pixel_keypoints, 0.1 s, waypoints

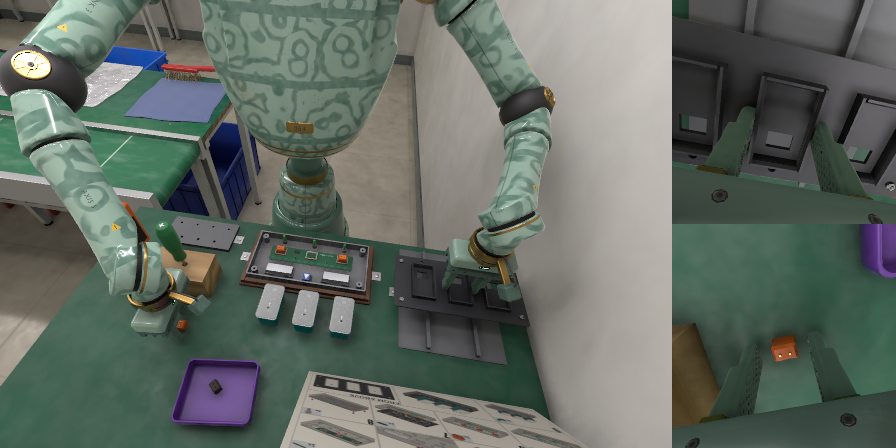R -313 199 613, -7 64 76, -3 76 -65, 40. L 260 127 636, -6 64 77, -99 -15 5, 48. Base. Camera 636, 5 -64 -76

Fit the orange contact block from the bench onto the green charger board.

R322605500346639479343653521 L648541499608585499637592500 B500500500
